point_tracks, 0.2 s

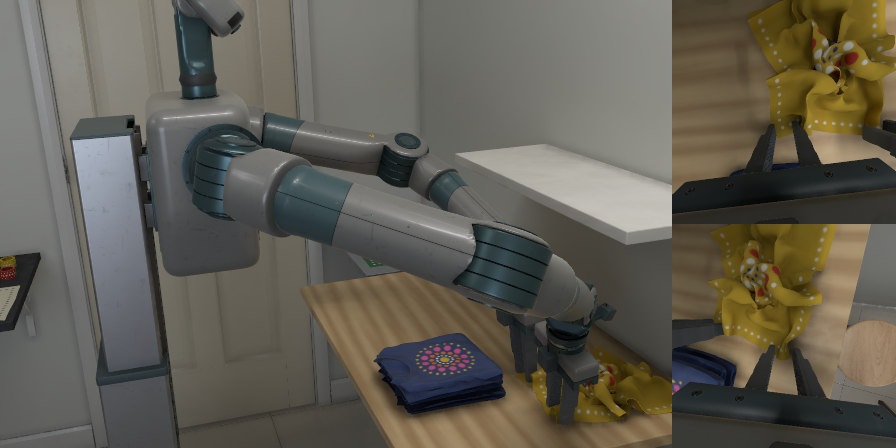R 410 338 1305, 11 82 56, 30 51 -81, 33. L 390 300 1460, 18 93 33, 26 28 -93, 30. Base. Camera 764, -5 -95 -30
0: (563.4, 360.5, 1.238)
1: (551.0, 397.1, 1.327)
2: (567.0, 417.9, 1.284)
10: (519.8, 317.8, 1.420)
11: (531.6, 375.4, 1.436)
12: (519.2, 363.9, 1.483)
base: (0.000, 0.000, 0.000)

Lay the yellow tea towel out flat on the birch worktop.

0: (563.1, 362.6, 1.240)
1: (550.8, 399.0, 1.328)
2: (566.8, 419.8, 1.285)
10: (520.6, 320.2, 1.417)
11: (532.5, 377.8, 1.434)
12: (520.1, 366.2, 1.480)
